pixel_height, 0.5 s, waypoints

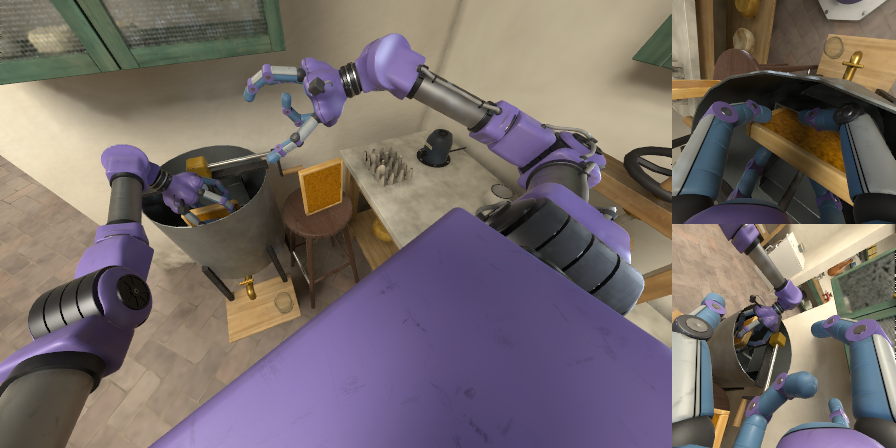R -150 267 510, -92 38 -4, -15 -27 95, 195, tips 0 -113 178, 64 0 179, 0 124 172, 26 0 113. L -397 595 511, 49 85 19, -13 28 -95, 63, tips 0 41 178, 41 5 178, 0 -42 178, -42 -3 178. Camera 721, 0 80 60, 100 0 0

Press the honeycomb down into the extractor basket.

R270117454t500500500i500500500m500500500r500500500 L217202160500500500501t500501501i501495501m500500501r500503501
